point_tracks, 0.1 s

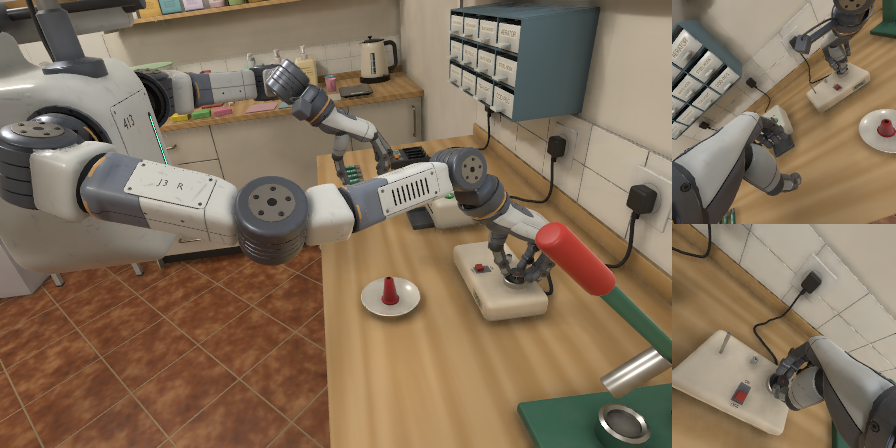R 292 70 659, 14 85 50, 99 -15 -2, 14, tips 15 31 124, 21 59 124, 3 62 125, -12 57 122, -27 58 109. L 54 -96 795, 18 85 50, -98 19 3, 55, tips 15 -12 124, 21 -82 125, 4 -82 125, -13 -83 122, -27 -84 109. Camera 493, -12 -86 -50
0: (522.2, 200.8, 0.599)
1: (504.7, 267.6, 0.659)
2: (525.7, 264.5, 0.659)
3: (0.015, 0.031, 0.124)
4: (0.021, 0.059, 0.124)
5: (0.003, 0.062, 0.125)
6: (-0.012, 0.057, 0.122)
7: (-0.027, 0.058, 0.109)
10: (352.9, 113.7, 0.735)
11: (343.6, 177.7, 0.796)
12: (381.5, 170.3, 0.794)
13: (0.015, -0.012, 0.124)
14: (0.021, -0.082, 0.125)
15: (0.004, -0.082, 0.125)
16: (-0.013, -0.083, 0.122)
17: (-0.027, -0.084, 0.109)

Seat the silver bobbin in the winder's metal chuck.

0: (521.6, 206.3, 0.603)
1: (508.6, 271.5, 0.664)
2: (521.0, 269.7, 0.663)
3: (0.014, 0.036, 0.123)
4: (0.021, 0.057, 0.124)
5: (0.004, 0.057, 0.123)
10: (352.9, 113.7, 0.735)
11: (343.5, 177.7, 0.796)
12: (381.6, 170.2, 0.794)
13: (0.015, -0.011, 0.124)
14: (0.021, -0.083, 0.125)
16: (-0.013, -0.082, 0.122)
